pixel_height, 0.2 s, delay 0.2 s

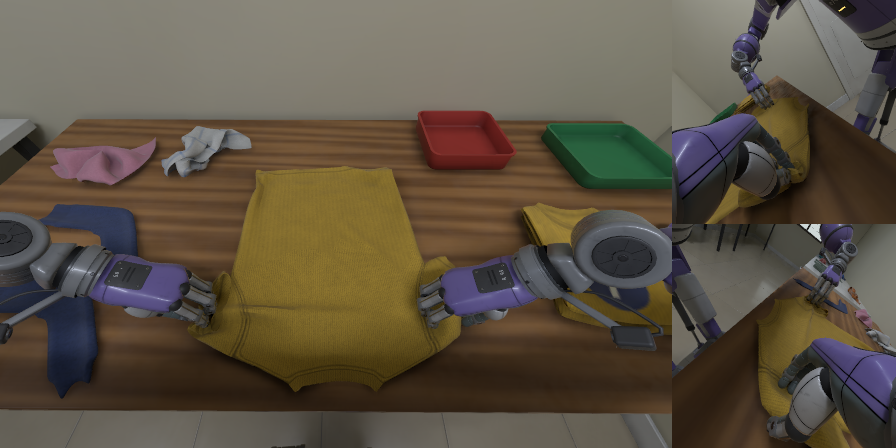R 183 420 137, 0 100 0, -100 0 4, 38, tips 15 21 124, 21 73 125, 4 73 125, -13 74 122. L -218 410 138, 25 97 -1, -97 25 3, 0, tips 15 -49 120, 22 -58 126, 3 -56 126, -13 -49 121. Base. Head 0 52. Camera 436, 0 78 62, 100 0 0

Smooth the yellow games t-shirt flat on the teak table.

R450319015500500500499t500500500i500500500m499500501 L193316023501502513512t500520504i500495499m501492499r500486501 B500500500 E500500
